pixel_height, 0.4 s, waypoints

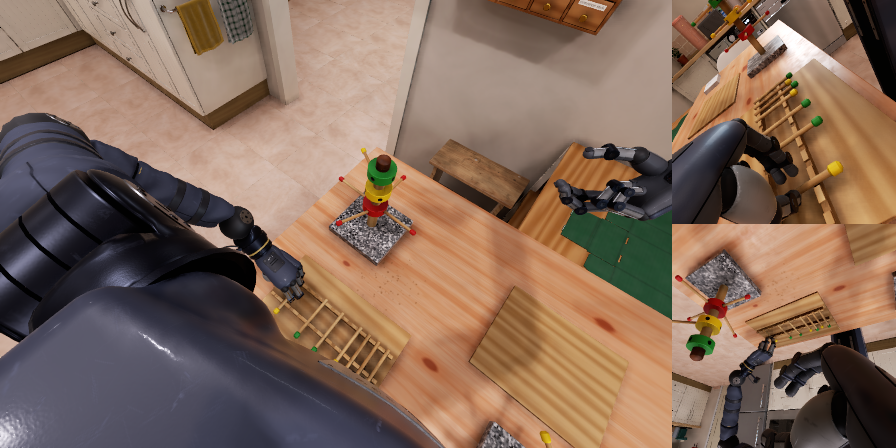R 358 328 286, -96 -7 27, -15 94 -29, 42, tips 15 18 125, 24 76 126, 7 75 125, -9 40 66, -21 39 59. L -119 715 228, 14 98 -13, -76 19 62, 12, tips 15 -33 124, 24 -60 126, 6 -60 125, -10 -40 66, -22 -39 60. Base. Head 38 59. Camera 763, 0 86 51, 100 0 0

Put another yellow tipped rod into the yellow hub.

R579171435t500499499i500501500r500500500l500500500 L288294032500500500499t499501501i500500500m500500500r500500501l500500500 B500500500
